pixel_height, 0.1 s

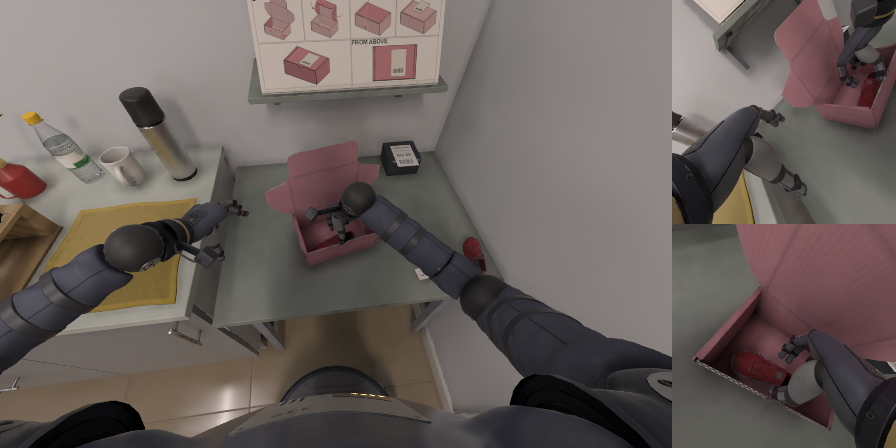R 5 608 408, 3 98 -19, -34 19 92, 44, tips 15 17 125, 24 77 126, 6 76 125, -10 40 66, -21 39 59. L -248 499 334, 8 97 22, -28 24 -93, 96, tips 15 13 123, 24 -106 124, 6 -106 125, -10 -40 66, -22 -39 60. Base. Head -3 54. Camera 672, 0 81 59, 100 0 0

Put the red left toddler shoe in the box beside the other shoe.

R340224103512504512522t500488500i500512500m500512500r500500500l500500500 L231233173500500500500t500500501i500500500m500500500r500500500l500500499 B500500500 E499500
